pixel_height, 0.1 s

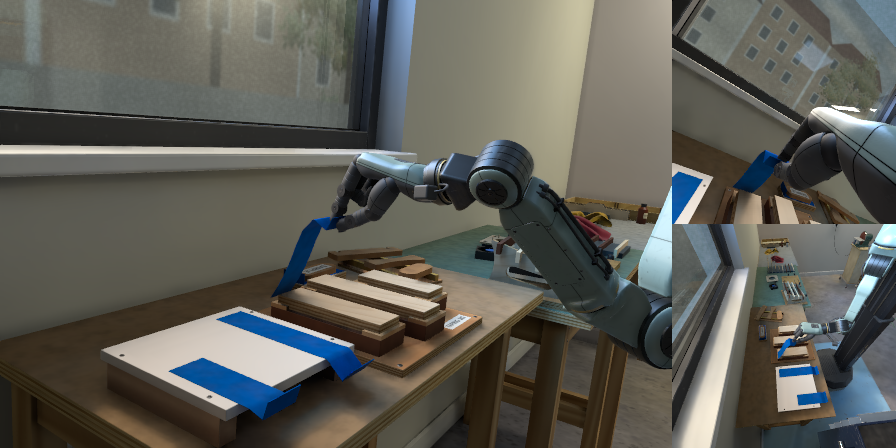R 21 146 871, -52 77 37, -52 -63 58, 0, tips 19 48 148, 22 63 150, 8 54 75, -13 52 67. Base. Camera 304, 1 18 98, 100 -8 0

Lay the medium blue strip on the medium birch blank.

R351220157491500486500t503511496i502488496m500500500r500500500
